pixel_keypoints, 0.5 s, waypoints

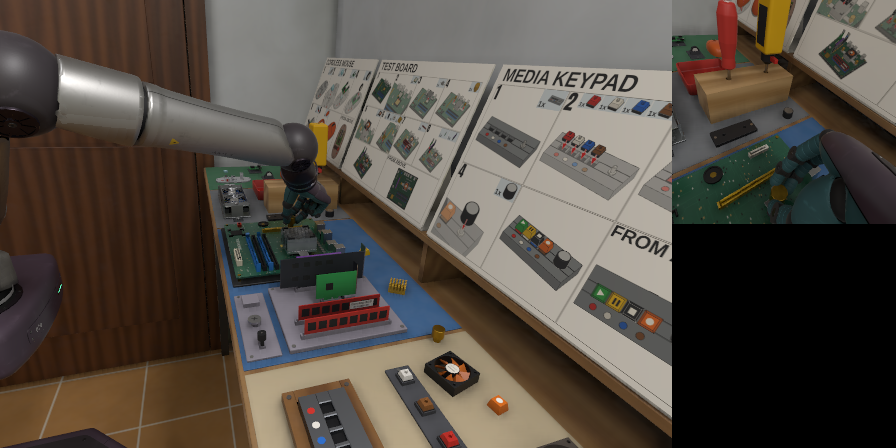R -94 -15 835, -40 72 56, 57 -28 77, 11, tips 15 34 124, 24 59 125, 6 60 125, -10 43 56, -22 41 51. Base. Camera 372, 6 -92 -38

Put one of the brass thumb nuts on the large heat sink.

R475429505452497510458493500t502515495i499491497m500492496r500500500l500500500 B500500500
